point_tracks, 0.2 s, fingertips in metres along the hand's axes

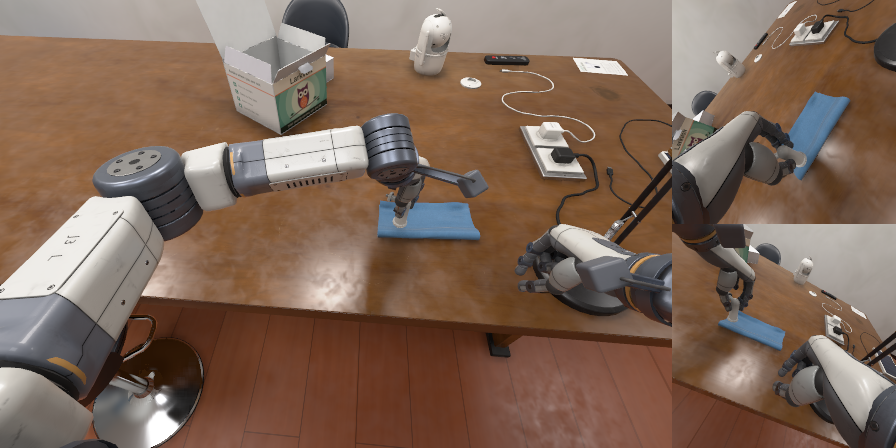R 272 75 442, -21 51 83, 14 -83 55, 1, tips 15 35 124, 16 58 125, 6 44 74, -10 40 66, -22 39 60. L 122 -33 558, 0 62 79, -48 69 -54, 13, tips 15 -32 124, 24 -61 126, 6 -59 125, -10 -43 56, -22 -42 51. Camera 514, 0 -61 -79
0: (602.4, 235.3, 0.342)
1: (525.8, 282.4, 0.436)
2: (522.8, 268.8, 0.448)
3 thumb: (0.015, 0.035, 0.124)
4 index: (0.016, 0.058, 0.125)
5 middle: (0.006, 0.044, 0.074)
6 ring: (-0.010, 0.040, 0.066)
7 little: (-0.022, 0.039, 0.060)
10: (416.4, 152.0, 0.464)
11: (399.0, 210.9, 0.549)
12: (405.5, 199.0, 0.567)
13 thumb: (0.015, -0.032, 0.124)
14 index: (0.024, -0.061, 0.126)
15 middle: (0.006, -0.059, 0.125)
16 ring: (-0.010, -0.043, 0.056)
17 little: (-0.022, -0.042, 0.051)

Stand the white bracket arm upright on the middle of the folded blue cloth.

0: (602.4, 235.3, 0.342)
1: (525.7, 282.4, 0.436)
2: (522.7, 268.8, 0.448)
4 index: (0.016, 0.059, 0.125)
5 middle: (0.006, 0.044, 0.073)
7 little: (-0.021, 0.040, 0.059)
10: (440.1, 142.8, 0.478)
11: (421.1, 198.9, 0.568)
12: (424.6, 192.0, 0.579)
13 thumb: (0.017, -0.043, 0.121)
14 index: (0.022, -0.052, 0.123)
15 middle: (0.006, -0.056, 0.123)
17 little: (-0.021, -0.042, 0.051)
